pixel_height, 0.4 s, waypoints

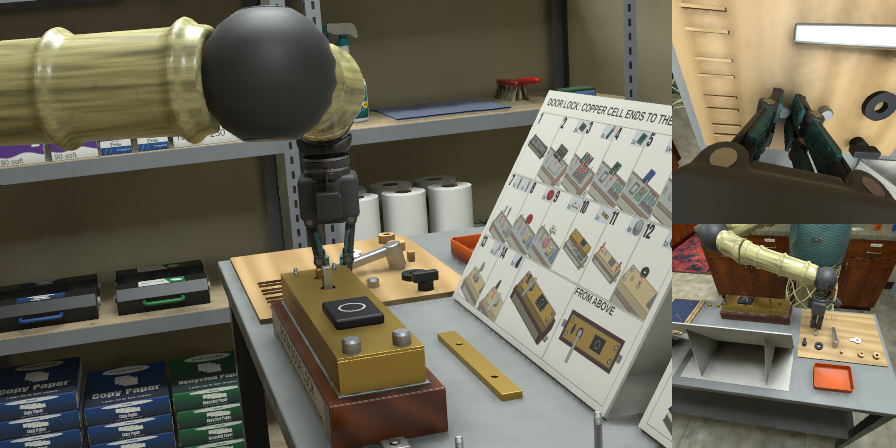R -31 354 1283, 0 100 0, 100 0 0, 13. Camera 381, -2 21 98, 100 8 0

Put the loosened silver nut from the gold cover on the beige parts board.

R335277028500500500517
